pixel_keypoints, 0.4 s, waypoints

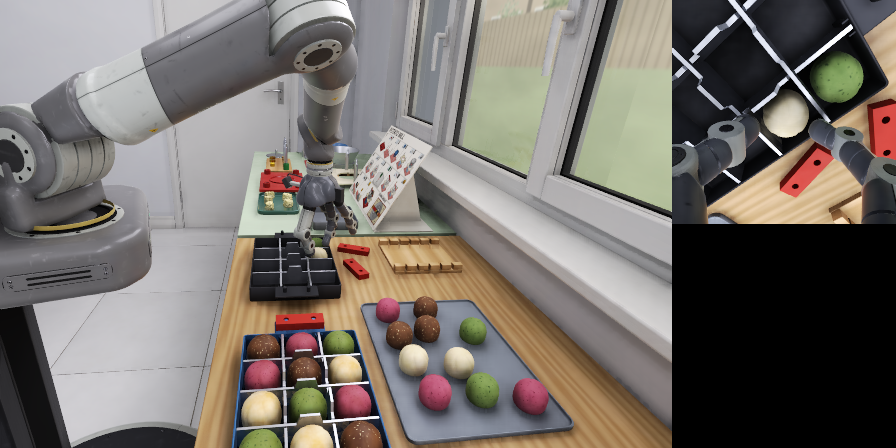R -43 46 963, -3 92 40, 56 -31 77, 43, tips 0 -33 176, 30 112 167, 0 32 179, -30 111 167. Base. Camera 462, 5 -93 -37

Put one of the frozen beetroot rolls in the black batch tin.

R483453496475528499489517493t500500500i500512491m500499500r500513491 B500500500
